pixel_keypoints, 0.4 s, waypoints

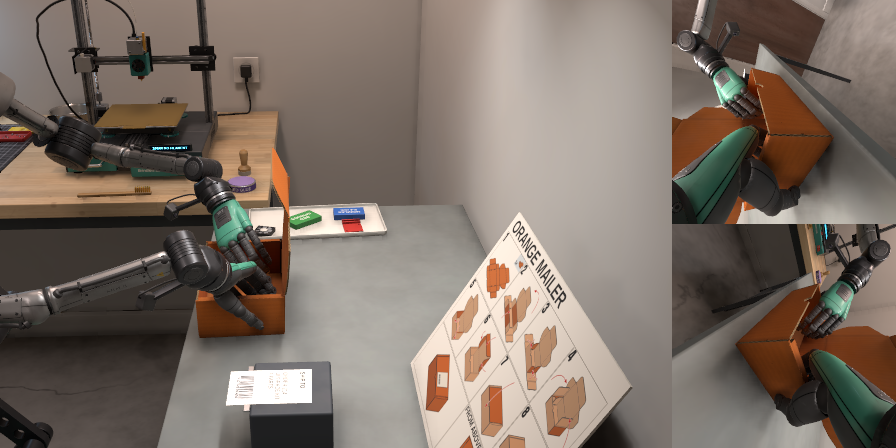R -132 165 1291, 57 75 34, -9 -36 93, 5, tips 15 40 122, 21 60 124, 5 60 123, -12 59 121, -27 61 109. L -158 88 1481, 58 74 35, -4 -40 92, 43, tips 15 -18 124, 21 -76 126, 5 -76 125, -12 -77 121, -28 -79 109. Base. Camera 1571, -1 -91 -41

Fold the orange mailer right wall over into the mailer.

R371590509425657505425649502t502511497i499493499m500495498r500498499l500498500 L381506502419561505418586502t500500500i503496501m500500500r500500500l500501500 B500500500
